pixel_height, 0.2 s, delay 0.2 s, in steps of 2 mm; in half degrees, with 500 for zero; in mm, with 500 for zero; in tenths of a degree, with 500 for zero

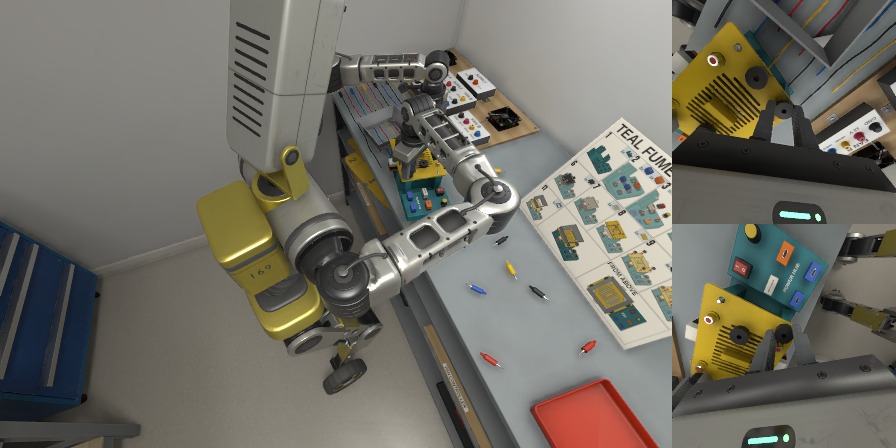R 139 685 617, 0 100 0, -67 0 -74, 24. L 210 684 779, 0 100 0, 67 0 74, 24. Base. Camera 1640, -9 83 55, 99 10 0

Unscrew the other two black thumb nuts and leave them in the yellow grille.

R408171477500537500515 L425130478500538500515 B500500500
